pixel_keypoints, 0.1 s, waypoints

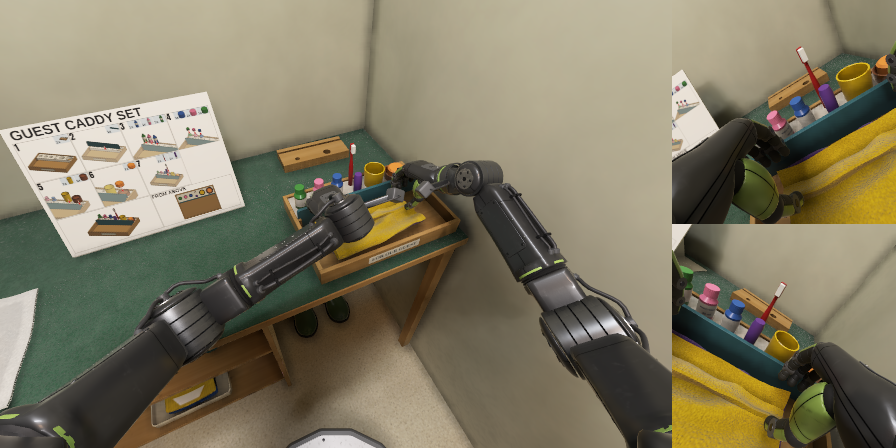R 168 -73 760, -22 49 84, -40 -83 38, 46, tips 15 16 124, 21 77 125, 4 78 126, -13 77 121, -28 80 109. L -3 -16 711, 2 43 90, 41 82 -40, 46, tips 15 -17 124, 21 -78 125, 4 -77 125, -12 -77 122, -28 -80 109. Base. Head 0 48. Camera 600, 0 -67 -75

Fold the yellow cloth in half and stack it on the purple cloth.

R589409492571471498558434495t500500500i500500501m500500500r500500500l500500500 L497448489502499501492469491t500500500i500500500m500500500r500500500l500500500 B500500500 E503499
